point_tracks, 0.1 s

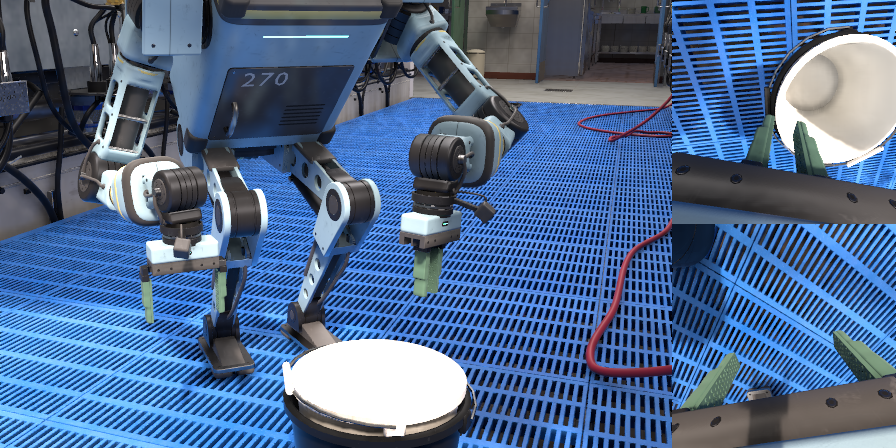R -255 145 1305, 0 97 25, -91 10 -40, 110. L 144 100 1235, -6 98 18, -61 11 -78, 24. Camera 761, 0 -97 -26
0: (181.2, 240.4, 1.275)
1: (221.8, 303.1, 1.331)
2: (145.8, 314.3, 1.279)
10: (431.5, 212.0, 1.213)
11: (418.0, 288.1, 1.218)
12: (432.2, 283.4, 1.252)

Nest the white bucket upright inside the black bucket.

10: (431.7, 208.8, 1.212)
11: (418.1, 285.0, 1.217)
12: (432.3, 280.3, 1.251)
